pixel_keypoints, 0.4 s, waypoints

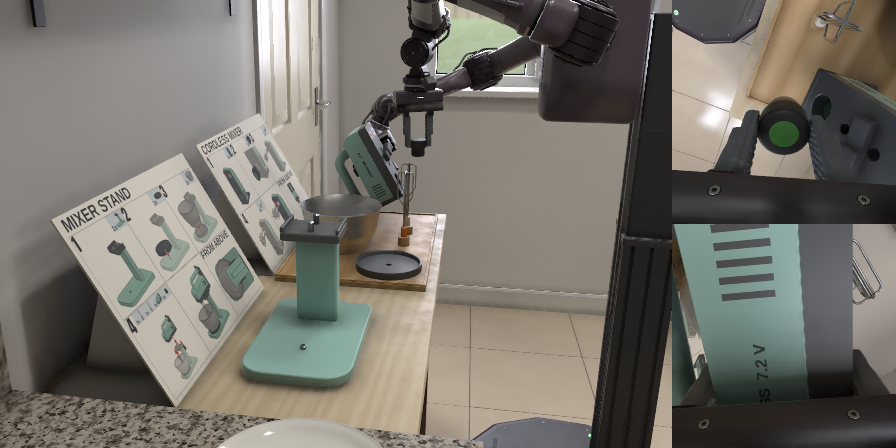R 86 -146 1655, -9 46 -88, 85 -43 -31, 70. L 195 -196 1627, 4 95 30, -99 7 -9, 38. Base. Camera 530, 0 -95 -31

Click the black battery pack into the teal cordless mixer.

R537382499528423498550389498 L580300500570377500590375500 B500500500
